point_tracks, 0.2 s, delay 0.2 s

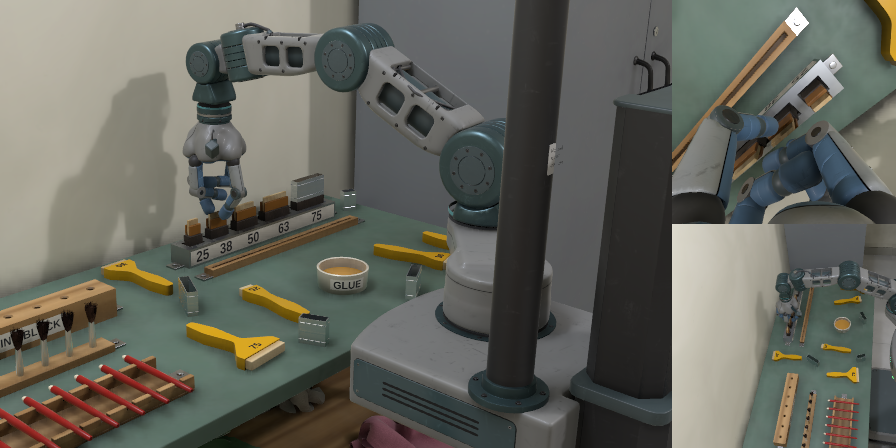R -213 -28 1703, -3 94 34, -76 -24 61, 19, tips 0 -22 155, -15 0 128, 0 16 156, 23 0 97. Base. Camera 615, 2 -95 -33
0: (213.7, 141.5, 1.663)
1: (222.2, 209.7, 1.691)
2: (207.2, 204.6, 1.715)
3: (0.000, -0.022, 0.155)
4: (-0.015, 0.000, 0.128)
5: (0.000, 0.016, 0.156)
6: (0.023, 0.000, 0.097)
base: (0.000, 0.000, 0.000)

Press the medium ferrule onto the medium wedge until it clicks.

0: (213.7, 141.5, 1.663)
1: (224.7, 210.5, 1.687)
2: (204.8, 203.8, 1.719)
3: (0.000, -0.027, 0.157)
4: (-0.018, 0.000, 0.125)
5: (0.000, 0.024, 0.157)
6: (0.024, 0.000, 0.098)
